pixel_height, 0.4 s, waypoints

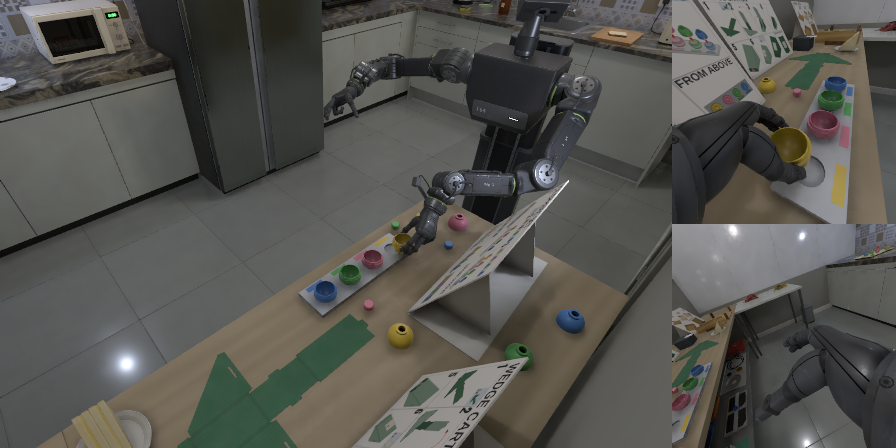R 23 564 1234, 6 53 -84, -100 0 -8, 81, tips 13 -11 103, 20 89 104, 5 90 105, -8 34 56, -18 33 50. L 192 735 792, -59 81 3, 5 -1 100, 53, tips 13 -6 105, 20 -71 105, 5 -72 105, -9 -35 47, -18 -35 43. Base. Camera 796, 0 65 76, 100 0 0

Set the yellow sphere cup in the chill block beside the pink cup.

R341115232t500500500r500500500l500499501 L393240045500500498486t501481498i499509499m500510498r500500500l500500500 B500500500
